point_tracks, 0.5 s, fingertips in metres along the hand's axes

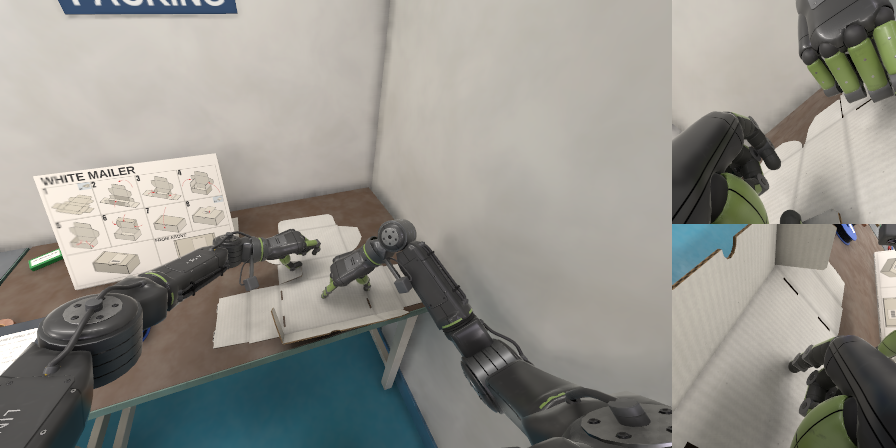R 26 174 675, -2 63 77, -98 15 -15, 67, tips 17 -8 123, 15 105 124, 6 44 74, -10 40 66, -22 39 60. L -76 100 732, 44 47 77, -79 61 8, 23, tips 16 -20 106, 17 -73 108, 7 -44 74, -10 -40 66, -22 -39 60. Base. Head -18 40. Camera 1428, 0 -77 -64
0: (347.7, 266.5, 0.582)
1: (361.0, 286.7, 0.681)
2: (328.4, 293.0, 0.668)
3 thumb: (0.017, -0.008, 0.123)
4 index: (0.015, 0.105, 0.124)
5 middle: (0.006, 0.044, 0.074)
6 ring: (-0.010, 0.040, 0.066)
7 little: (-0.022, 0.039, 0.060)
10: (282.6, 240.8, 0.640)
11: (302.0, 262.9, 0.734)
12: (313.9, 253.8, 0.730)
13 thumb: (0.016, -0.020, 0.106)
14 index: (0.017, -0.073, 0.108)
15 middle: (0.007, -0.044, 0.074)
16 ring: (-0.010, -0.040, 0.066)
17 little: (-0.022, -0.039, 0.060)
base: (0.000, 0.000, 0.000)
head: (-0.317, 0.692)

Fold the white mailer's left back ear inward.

0: (346.0, 272.7, 0.595)
1: (359.5, 291.9, 0.692)
2: (332.8, 298.1, 0.683)
3 thumb: (0.016, -0.008, 0.123)
4 index: (0.019, 0.092, 0.127)
6 ring: (-0.010, 0.040, 0.067)
7 little: (-0.021, 0.039, 0.060)
10: (260.5, 238.2, 0.625)
11: (285.1, 259.4, 0.719)
12: (290.9, 255.3, 0.717)
13 thumb: (0.019, -0.042, 0.099)
14 index: (0.020, -0.053, 0.099)
15 middle: (0.007, -0.044, 0.071)
16 ring: (-0.010, -0.040, 0.063)
17 little: (-0.021, -0.039, 0.057)
base: (0.000, 0.000, -0.001)
